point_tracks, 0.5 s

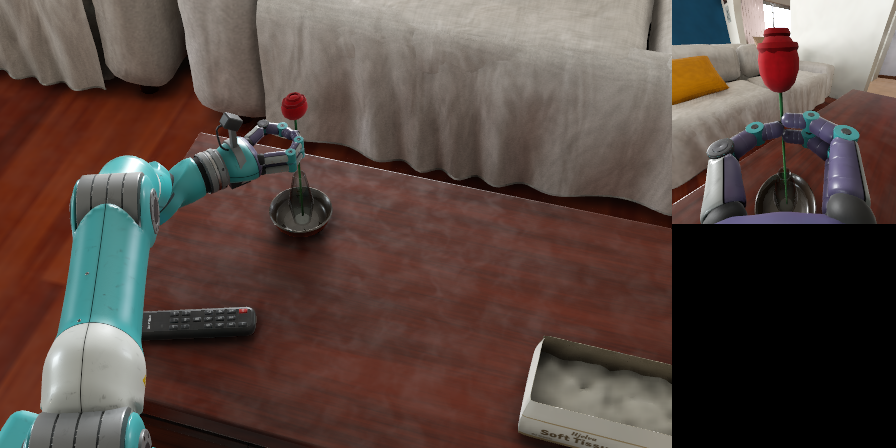R -54 -128 1393, 87 -38 32, 50 62 -60, 0, tips 0 -8 108, 10 5 109, -10 4 109. Camera 1124, -2 -68 -74
0: (223.1, 165.0, 1.355)
1: (294.6, 131.0, 1.399)
2: (301.2, 138.8, 1.387)
3: (0.000, -0.008, 0.108)
4: (0.010, 0.005, 0.109)
5: (-0.010, 0.004, 0.109)

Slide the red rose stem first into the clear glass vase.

0: (223.6, 168.2, 1.359)
1: (294.8, 134.1, 1.404)
2: (301.3, 141.9, 1.392)
3: (0.000, -0.005, 0.107)
4: (0.010, 0.002, 0.107)
5: (-0.010, -0.001, 0.106)
